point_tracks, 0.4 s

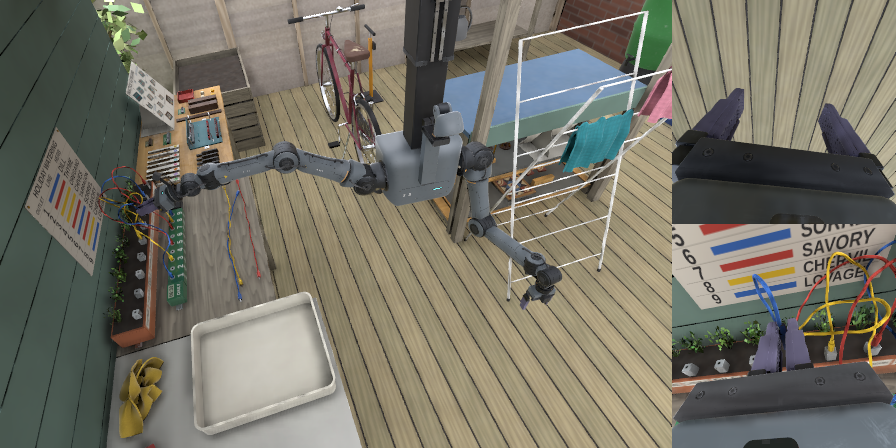R -722 -51 1408, -89 45 4, -31 -68 66, 12. L 870 348 1667, 9 67 73, 98 -21 7, 94. Base. Camera 1976, -9 -67 -74
0: (168.8, 194.6, 1.403)
1: (140.4, 212.0, 1.398)
2: (140.7, 206.4, 1.419)
10: (541.6, 287.2, 1.579)
11: (545.1, 299.4, 1.671)
12: (520.8, 305.1, 1.663)
base: (0.000, 0.000, 0.000)

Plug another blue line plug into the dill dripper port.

0: (168.9, 194.4, 1.404)
1: (140.6, 210.8, 1.402)
2: (140.7, 207.2, 1.416)
10: (541.4, 287.0, 1.580)
11: (544.9, 299.1, 1.673)
12: (520.6, 304.8, 1.664)
base: (0.090, 0.008, 0.000)
